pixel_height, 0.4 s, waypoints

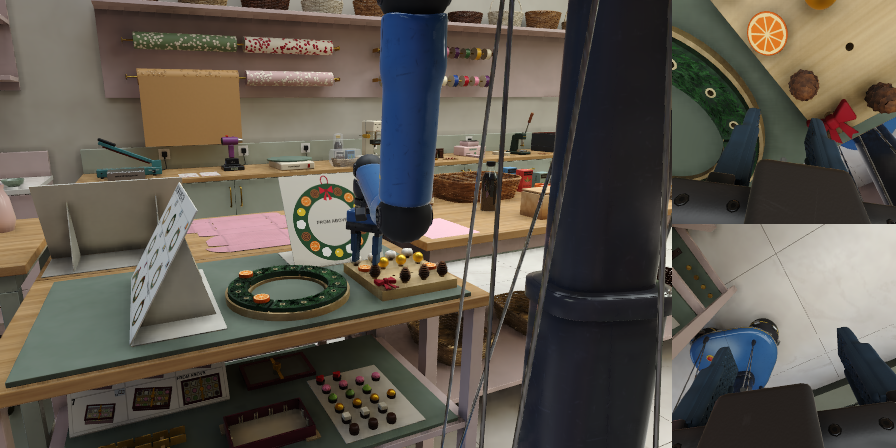R 710 255 1303, 0 100 0, 100 0 9, 94. L 71 364 1121, -3 100 0, 90 3 -43, 44. Base. Camera 466, 0 24 97, 100 1 0

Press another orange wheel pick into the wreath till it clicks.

R585198210 L412251095501499497500 B500500500
